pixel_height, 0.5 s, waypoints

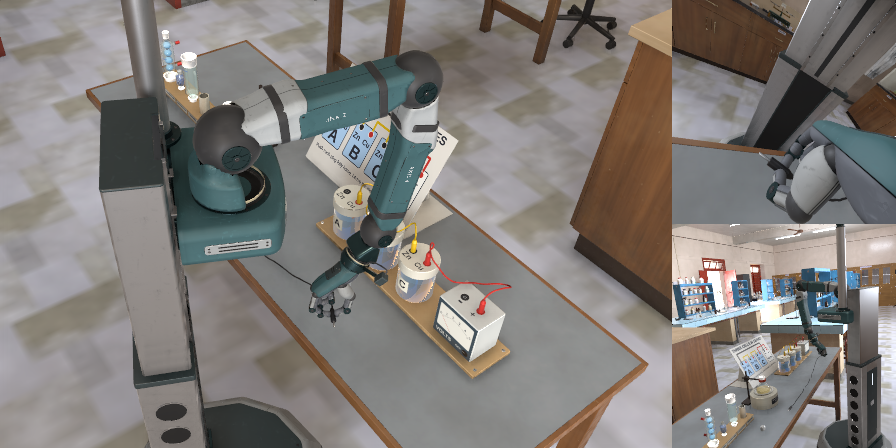R 52 1234 1007, 12 98 -16, -99 10 -11, 0, tips 20 35 106, 19 55 107, 7 45 62. Base. Camera 1293, 3 69 73, 100 -5 0

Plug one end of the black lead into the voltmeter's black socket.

R356286151505536450499t501512494i502488493m500500500
